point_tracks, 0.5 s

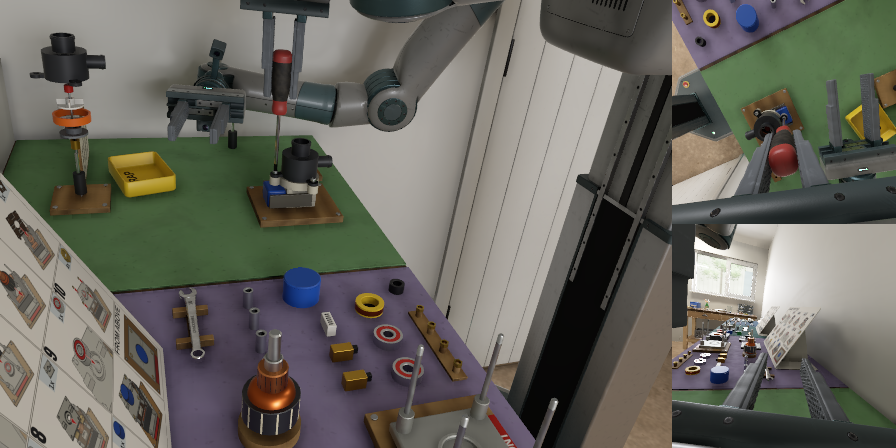R -217 -139 897, 5 49 -87, -99 -6 -9, 50. L -88 -214 934, -10 87 48, -99 -8 -7, 29. Base. Camera 484, 10 -87 -48
0: (204.2, 106.7, 1.001)
1: (216.0, 133.3, 0.900)
2: (169.1, 129.8, 0.893)
10: (284.4, 8.9, 0.877)
11: (264.3, 86.6, 0.932)
12: (295.1, 89.5, 0.936)
base: (0.000, 0.000, 0.000)

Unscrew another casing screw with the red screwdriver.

0: (203.8, 106.9, 1.001)
1: (215.6, 133.5, 0.900)
2: (168.7, 130.0, 0.894)
10: (284.7, 4.9, 0.873)
11: (274.1, 83.3, 0.934)
12: (286.3, 85.9, 0.928)
